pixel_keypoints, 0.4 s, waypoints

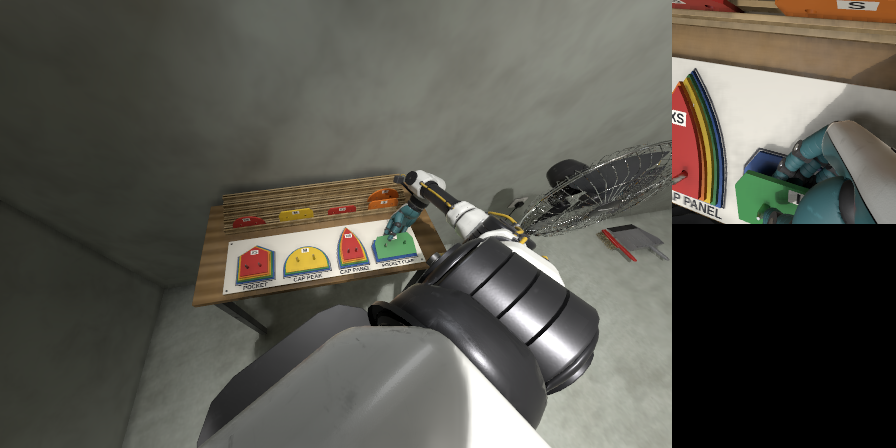R 188 49 804, -48 87 -14, -13 10 99, 18, tips 15 31 124, 21 64 126, 4 63 125, -12 60 120, -28 65 109. Base. Head -37 55. Camera 727, 0 -58 -82

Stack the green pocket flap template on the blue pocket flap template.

R559454515545497530540495541t500500500i500500500m500501501r498510503l500500500 B500500500
